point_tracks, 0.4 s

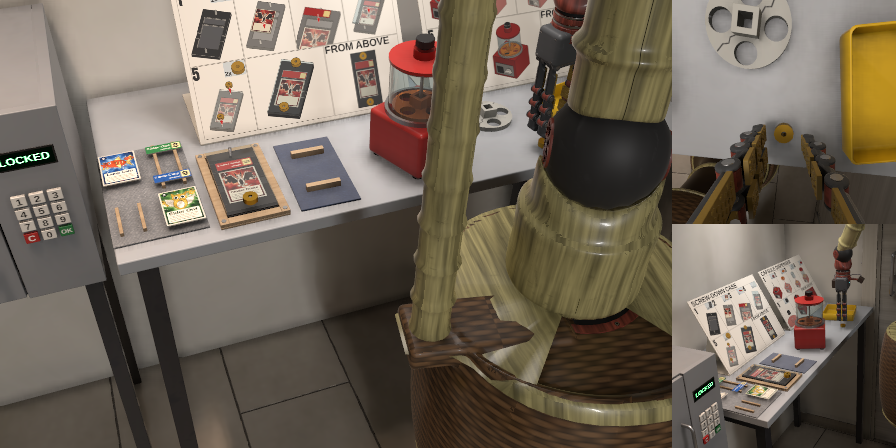R 382 -187 1313, 0 76 65, 88 -31 36, 37. Camera 775, 0 -76 -65
0: (563.1, 56.6, 1.235)
1: (537.0, 122.0, 1.302)
2: (561.7, 113.9, 1.323)

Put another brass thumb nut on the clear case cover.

0: (560.9, 65.0, 1.245)
1: (535.1, 129.5, 1.312)
2: (559.9, 121.4, 1.333)
